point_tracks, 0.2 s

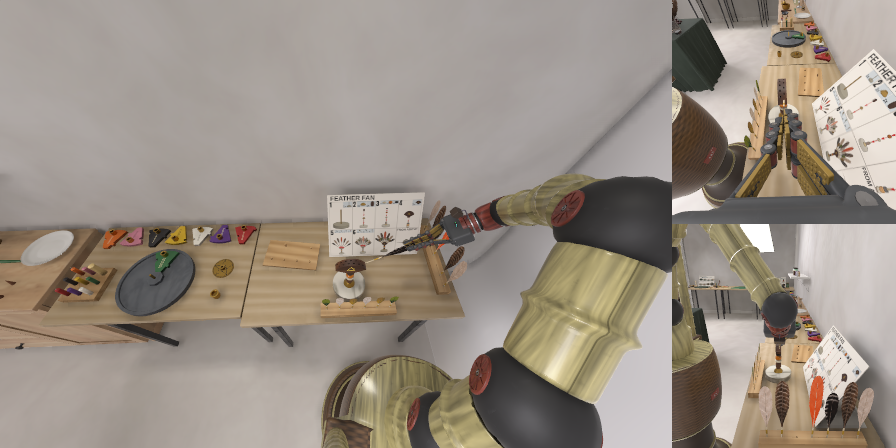R 255 74 755, -80 40 44, -5 -79 62, 0. Base. Camera 939, 0 -62 -79
0: (447.2, 231.4, 0.702)
1: (411.4, 247.5, 0.749)
2: (409.9, 242.4, 0.761)
base: (0.000, 0.000, 0.000)

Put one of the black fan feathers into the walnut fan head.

0: (444.8, 232.2, 0.704)
1: (409.3, 248.1, 0.752)
2: (407.9, 243.1, 0.764)
